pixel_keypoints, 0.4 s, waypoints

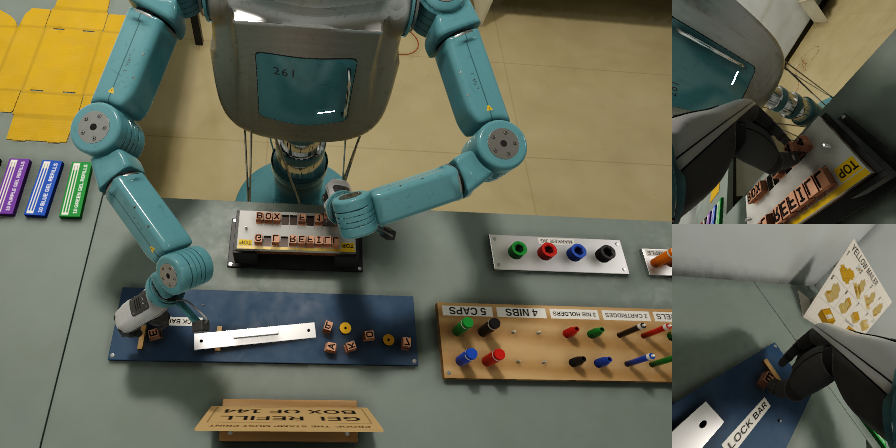R -358 201 943, -10 46 88, -94 24 -23, 14, tips 15 26 124, 15 68 126, 6 44 74. L -16 -20 1053, -31 45 84, 2 89 -46, 6, tips 15 -31 124, 16 -60 125, 7 -44 63. Base. Camera 1017, 10 -45 -89

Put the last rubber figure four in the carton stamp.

R297627500322651499306658501t500500501i500500500m500500500 L509446509491494510491482507t501492498i501506498m500500501 B500500500
